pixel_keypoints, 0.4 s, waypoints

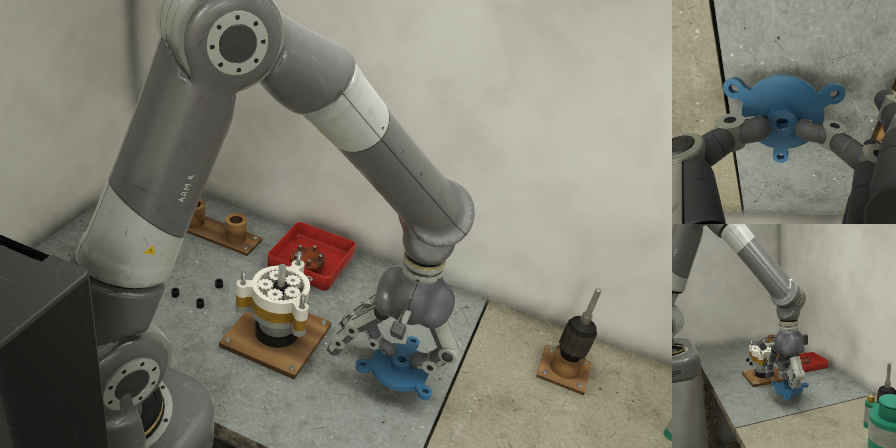R 101 207 1094, -11 81 58, -90 -32 28, 23, tips 0 -26 158, 30 100 174, 0 21 161, -30 106 172. Camera 853, 11 -81 -58

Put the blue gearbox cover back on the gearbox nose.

R583540453578639458560630454t500514492i500495503m500478487r500501499
